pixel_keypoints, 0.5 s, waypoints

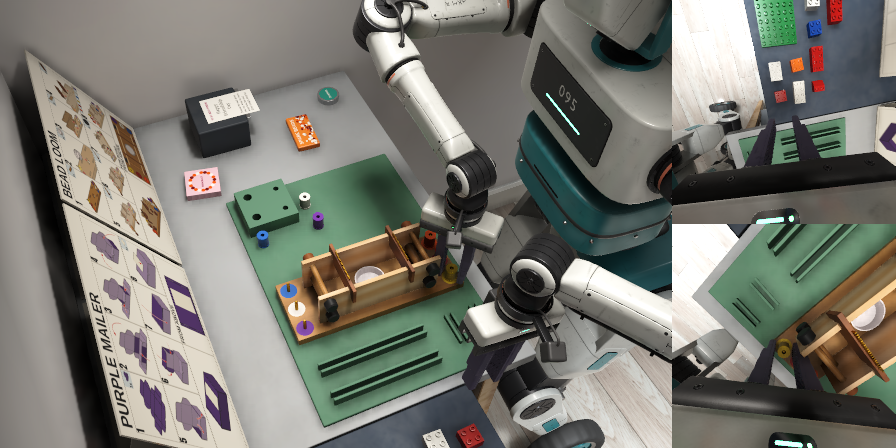R 210 86 1307, 0 63 78, -89 -35 29, 31. L 215 222 1053, -13 67 73, -91 21 -35, 31. Base. Camera 1114, 0 -63 -78

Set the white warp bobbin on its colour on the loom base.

R623486479626558481600542481 L668656499630730500659716500 B500500500
